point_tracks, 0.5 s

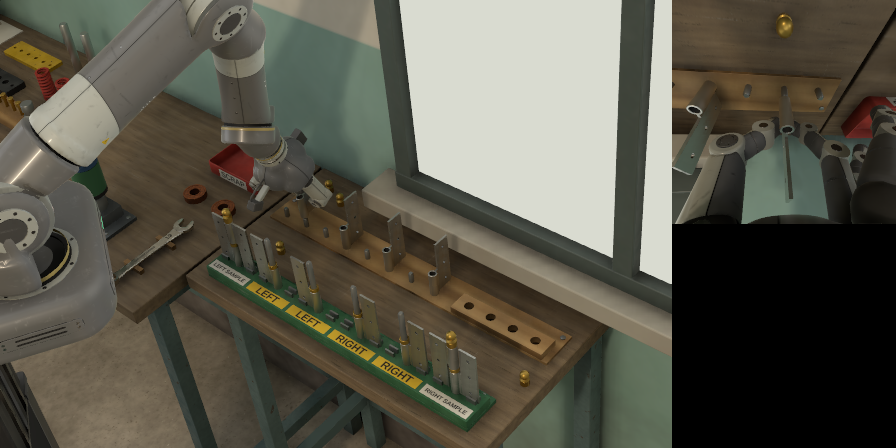R -48 -52 2062, 35 41 84, -76 -40 51, 0, tips 0 -12 176, 30 114 165, 0 10 178, -30 113 167. Camera 1365, -14 -74 -65
0: (284.1, 166.0, 1.961)
1: (313.3, 197.2, 2.056)
2: (305.3, 193.1, 2.067)
3: (0.000, -0.012, 0.176)
4: (0.030, 0.114, 0.165)
5: (0.000, 0.010, 0.178)
6: (-0.030, 0.113, 0.167)

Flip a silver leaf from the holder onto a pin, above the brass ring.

0: (288.7, 131.8, 1.893)
1: (311.0, 167.0, 1.994)
2: (301.0, 164.8, 2.001)
3: (0.000, -0.006, 0.173)
4: (0.030, 0.099, 0.175)
5: (0.000, 0.000, 0.174)
6: (-0.030, 0.103, 0.173)
